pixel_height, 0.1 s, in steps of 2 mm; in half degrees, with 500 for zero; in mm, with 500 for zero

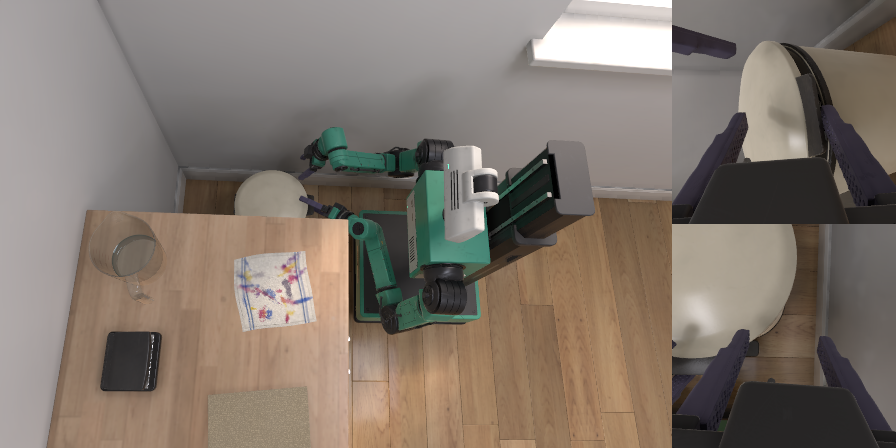R 46 1496 671, -37 93 2, 6 0 100, 62. L 69 1536 557, -73 46 51, 49 87 -8, 67. Camera 1933, 10 95 30, 99 -10 0

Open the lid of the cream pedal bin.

R302166219 L304200211500500500499
